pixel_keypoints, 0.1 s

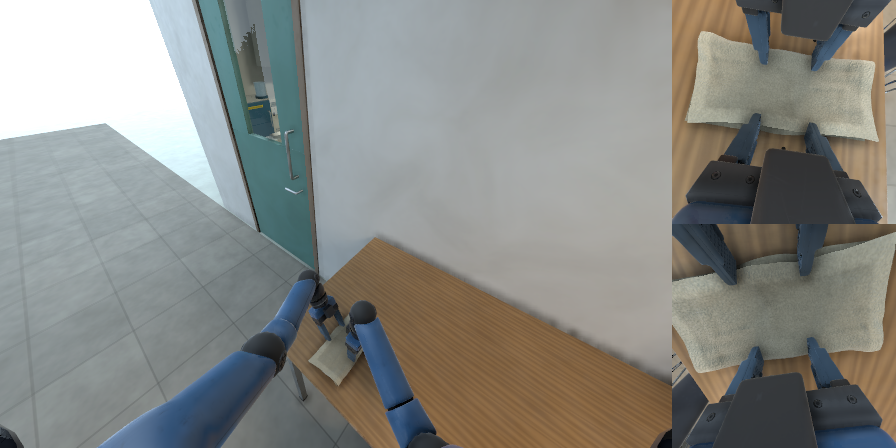R 77 436 786, -1 79 62, 63 -47 61, 64. L -6 398 843, 41 89 21, -68 45 -57, 64. Base. Head 0 38. Camera 852, 0 -79 -62

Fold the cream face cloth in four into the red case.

R523659503 L485620501492669505505648497 B500500500 E499500
